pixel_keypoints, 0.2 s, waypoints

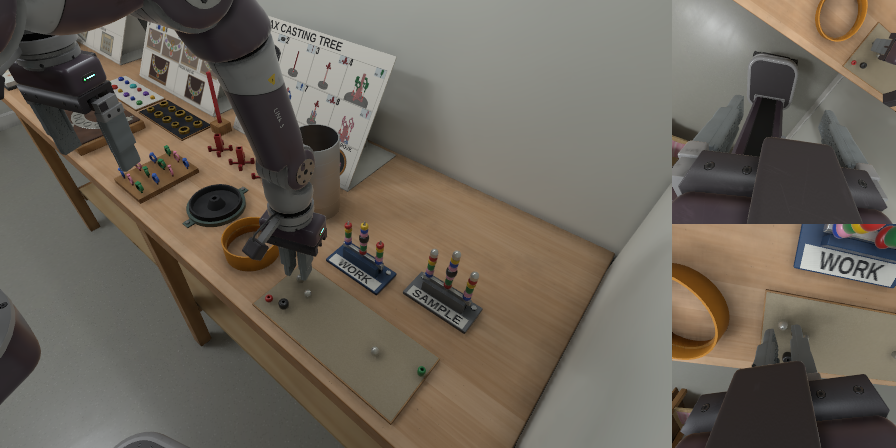R -66 77 700, 1 72 70, 93 24 -26, 19. L -318 -98 532, 1 71 70, 93 26 -27, 94. Base. Camera 592, -1 -71 -70

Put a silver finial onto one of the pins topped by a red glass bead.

R458500523 L217254499295402499230376500 B500500500
